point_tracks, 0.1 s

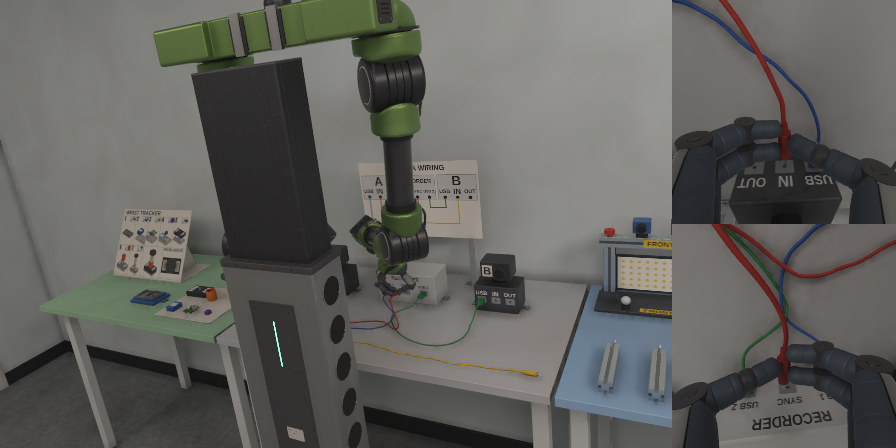R 187 218 1767, 16 86 49, -89 -9 44, 4, tips 0 -11 128, 12 10 130, -12 10 131. L -60 214 1929, 20 87 45, -81 -11 58, 4, tips 0 11 128, 12 -10 131, -12 -10 131. Base. Camera 1576, -15 -94 -29
0: (391.0, 261.6, 1.708)
1: (399.0, 293.9, 1.762)
2: (391.7, 292.8, 1.772)
3: (0.000, -0.011, 0.128)
4: (0.012, 0.010, 0.130)
5: (-0.012, 0.010, 0.131)
10: (309.6, 256.3, 1.875)
11: (314.4, 285.7, 1.936)
12: (320.1, 287.0, 1.922)
13: (0.000, 0.011, 0.128)
14: (0.012, -0.010, 0.131)
15: (-0.012, -0.010, 0.131)
base: (0.000, 0.000, 0.000)

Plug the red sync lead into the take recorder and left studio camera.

0: (393.9, 266.4, 1.741)
1: (400.7, 297.8, 1.796)
2: (394.7, 297.0, 1.804)
3: (0.000, -0.007, 0.126)
4: (0.012, 0.006, 0.128)
5: (-0.012, 0.005, 0.128)
10: (313.6, 259.6, 1.900)
11: (318.9, 288.6, 1.960)
12: (323.5, 289.7, 1.948)
13: (0.000, 0.007, 0.126)
14: (0.012, -0.006, 0.128)
15: (-0.012, -0.004, 0.128)
